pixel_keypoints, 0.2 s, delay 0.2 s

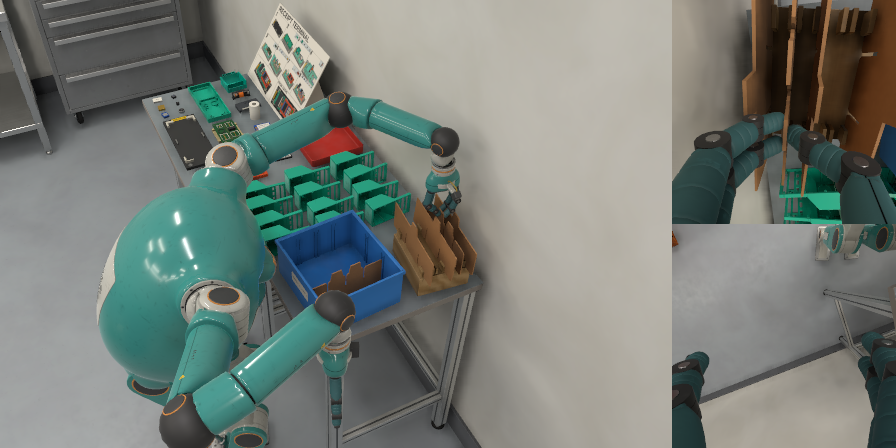R -5 317 1334, -1 71 70, -8 -70 71, 126, tips 0 -75 146, 12 74 147, -12 74 147. L 280 -35 1814, 8 69 72, -94 29 -18, 0, tips 0 9 145, 12 -6 146, -12 -6 146. Base. Camera 2201, 0 -72 -70

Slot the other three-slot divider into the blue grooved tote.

L605426497t500472483i500520489m500521489
